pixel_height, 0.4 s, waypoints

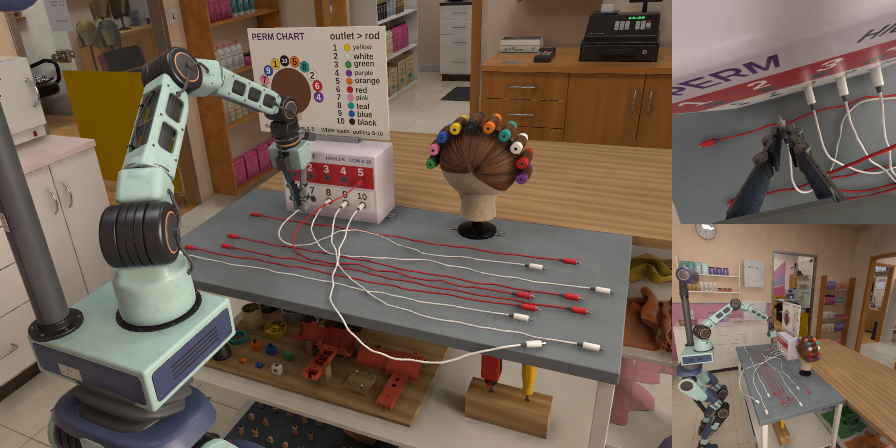R -146 631 1476, 7 99 15, 89 0 -45, 12. Base. Camera 702, -3 43 90, 100 8 0

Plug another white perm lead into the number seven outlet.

R305198071501500500488 B500501500
